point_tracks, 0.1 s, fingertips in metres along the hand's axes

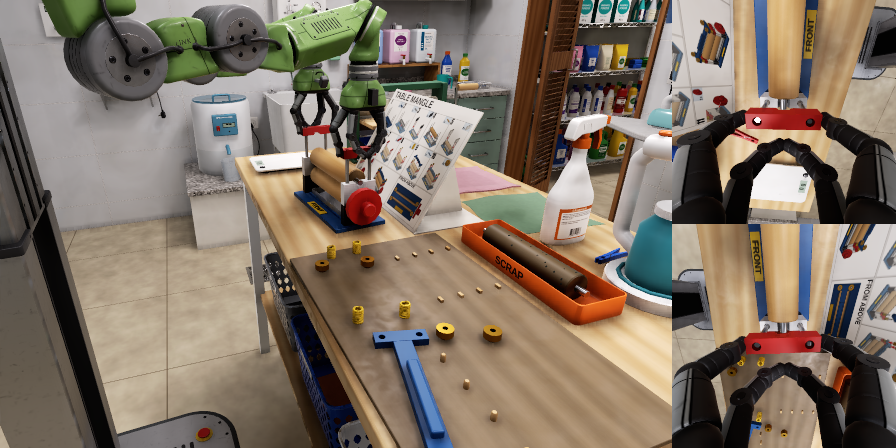R 57 -159 985, 1 91 41, 91 -18 37, 74, tips 18 -46 146, 18 44 147, -18 5 147, -18 -5 147. L -62 -262 1222, 2 92 39, -91 18 -38, 74, tips 18 44 146, 18 -46 147, -18 -5 147, -18 5 147. Base. Camera 443, -1 -91 -40
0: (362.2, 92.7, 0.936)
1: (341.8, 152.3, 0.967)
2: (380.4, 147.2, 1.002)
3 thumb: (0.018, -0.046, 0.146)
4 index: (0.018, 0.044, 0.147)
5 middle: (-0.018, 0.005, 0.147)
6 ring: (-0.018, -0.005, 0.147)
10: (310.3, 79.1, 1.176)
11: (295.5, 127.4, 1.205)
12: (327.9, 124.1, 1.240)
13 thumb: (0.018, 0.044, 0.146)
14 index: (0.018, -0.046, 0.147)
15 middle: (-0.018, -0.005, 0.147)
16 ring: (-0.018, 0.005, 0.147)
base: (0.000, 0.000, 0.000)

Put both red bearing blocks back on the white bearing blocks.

0: (361.7, 101.5, 0.943)
1: (344.6, 160.0, 0.977)
2: (377.1, 155.5, 1.006)
3 thumb: (0.018, -0.025, 0.144)
4 index: (0.018, 0.013, 0.141)
5 middle: (-0.018, -0.022, 0.131)
6 ring: (-0.018, 0.023, 0.131)
10: (310.4, 86.3, 1.184)
11: (298.3, 133.8, 1.215)
12: (325.5, 130.8, 1.245)
13 thumb: (0.018, 0.024, 0.143)
14 index: (0.018, -0.016, 0.142)
15 middle: (-0.018, 0.024, 0.131)
16 ring: (-0.018, -0.023, 0.131)
